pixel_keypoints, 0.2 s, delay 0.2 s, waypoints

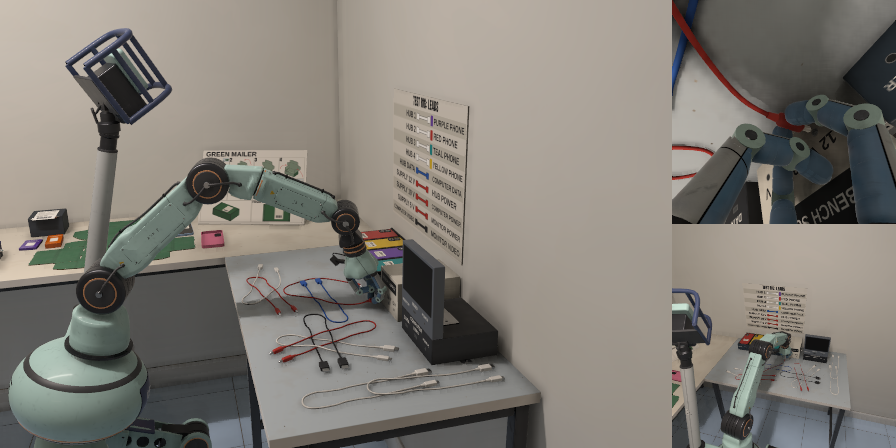R 95 204 1649, 29 88 37, 90 -38 21, 19, tips 0 28 101, 11 4 137, -12 5 138. Base. Camera 710, -2 -95 -30

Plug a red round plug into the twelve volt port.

R525555501534614502542608500t500500500i495499497m506498498 B500500500
